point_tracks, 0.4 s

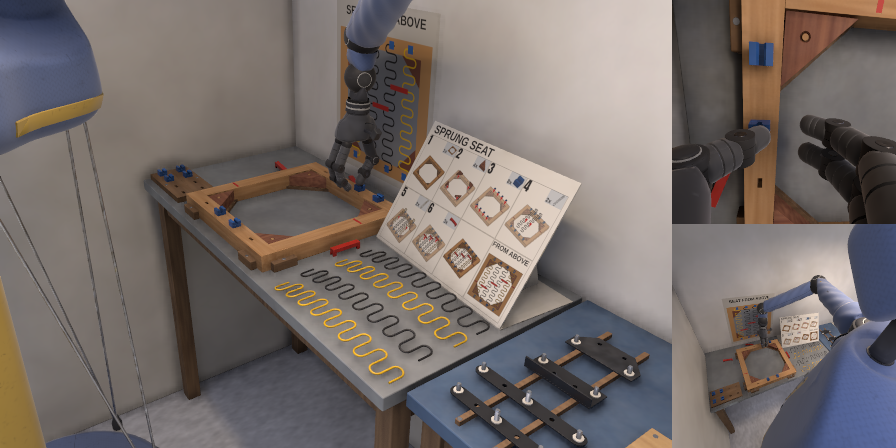R 42 -113 1613, -6 91 42, -82 19 -54, 28, tips 0 -25 176, 15 25 178, -15 26 178. Base. Camera 696, 0 -89 -45
0: (354.8, 133.8, 1.563)
1: (358.7, 177.6, 1.625)
2: (343.8, 180.5, 1.600)
3: (0.000, -0.025, 0.176)
4: (0.015, 0.025, 0.178)
5: (-0.015, 0.026, 0.178)
base: (0.000, 0.000, 0.000)

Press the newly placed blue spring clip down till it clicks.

0: (354.5, 137.8, 1.567)
1: (359.1, 181.2, 1.631)
2: (342.9, 184.4, 1.603)
3: (0.000, -0.028, 0.177)
4: (0.015, 0.024, 0.177)
